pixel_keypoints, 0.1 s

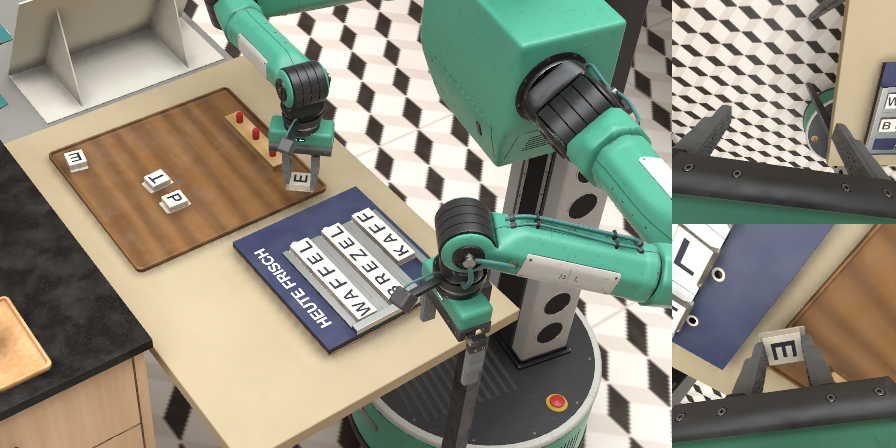R -64 -86 2034, -4 72 69, -99 -10 5, 37. L 153 163 1525, -3 72 69, -40 -64 65, 110. Base. Camera 1421, 4 -72 -69

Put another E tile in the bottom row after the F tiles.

R495362495506436499481443492 L620587500 B500500500
